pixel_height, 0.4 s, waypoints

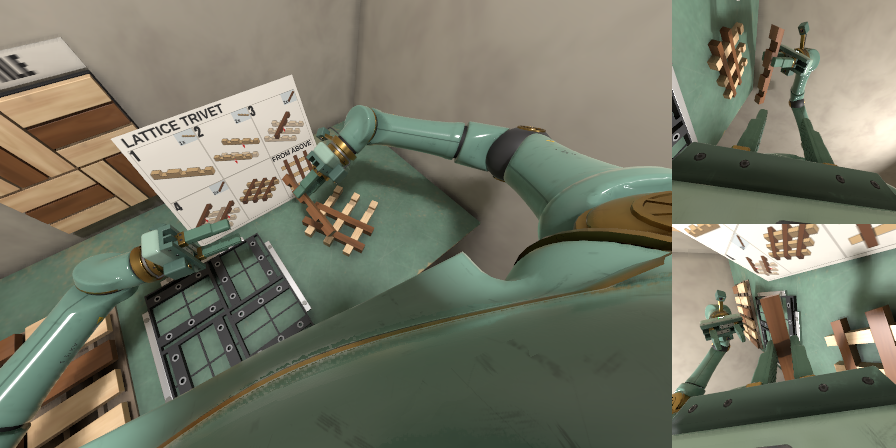R -81 433 339, -70 55 -46, 37 83 42, 19. L -209 387 204, 90 0 43, 0 -100 0, 46. Base. Camera 569, 0 86 50, 100 0 0

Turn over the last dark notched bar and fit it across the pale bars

R325189100541481454481 L228232181500500500500 B500500500
